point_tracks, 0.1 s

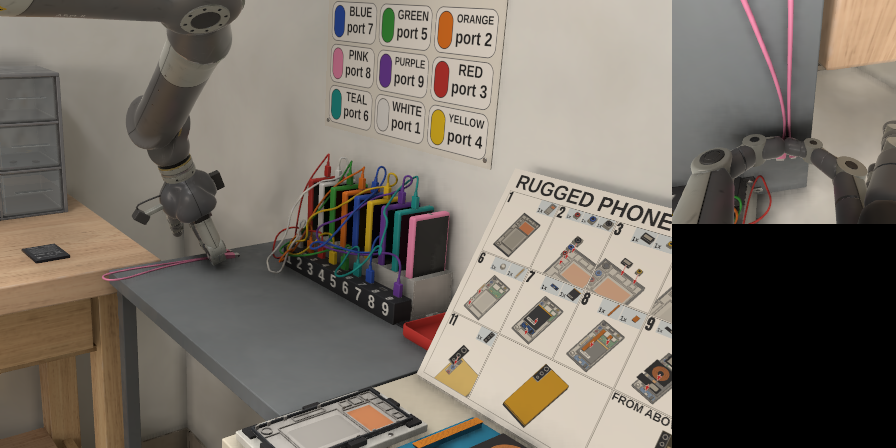R -226 57 1397, 24 81 53, -45 -39 80, 0, tips 0 -10 159, 30 124 158, 0 8 162, -30 123 158. Base. Camera 473, 4 -96 -29
0: (190.1, 200.3, 1.334)
1: (214.3, 256.5, 1.389)
2: (210.8, 251.9, 1.405)
3: (0.000, -0.010, 0.159)
4: (0.030, 0.124, 0.158)
5: (0.000, 0.008, 0.162)
6: (-0.030, 0.123, 0.158)
base: (0.000, 0.000, 0.000)

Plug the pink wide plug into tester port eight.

0: (190.5, 201.7, 1.322)
1: (215.4, 258.7, 1.375)
2: (212.3, 254.0, 1.392)
3: (0.000, -0.006, 0.156)
4: (0.030, 0.116, 0.164)
5: (0.000, 0.000, 0.158)
6: (-0.030, 0.115, 0.164)
